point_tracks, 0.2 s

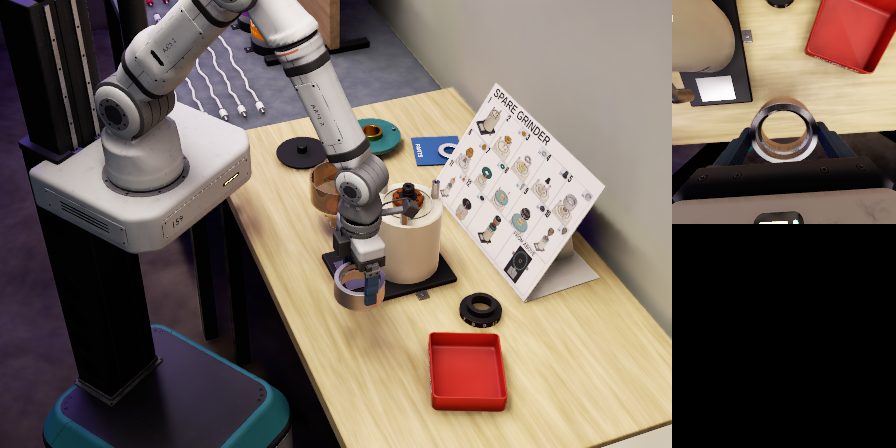R 41 98 1717, 0 76 65, 36 61 -71, 89. Base. Camera 1343, 0 -76 -64
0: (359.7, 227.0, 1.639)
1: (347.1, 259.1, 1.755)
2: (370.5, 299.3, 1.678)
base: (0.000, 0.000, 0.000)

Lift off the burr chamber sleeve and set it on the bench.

0: (355.3, 255.1, 1.661)
1: (344.2, 286.9, 1.774)
2: (364.9, 323.9, 1.703)
